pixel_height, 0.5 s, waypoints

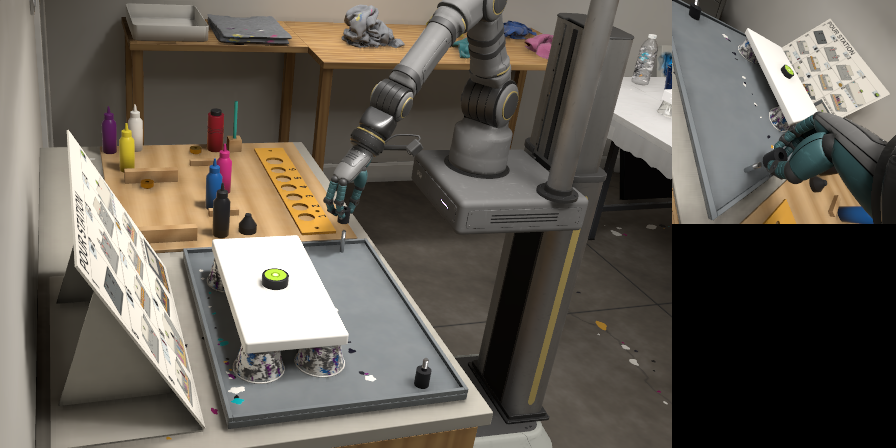R 81 640 1323, 0 100 0, -70 0 -71, 14, tips 13 26 104, 18 52 105, 3 52 105. Base. Camera 741, 5 45 89, 100 -10 0

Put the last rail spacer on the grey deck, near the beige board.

R346209101496500500487t501513496i499491497m500495498 B500500500
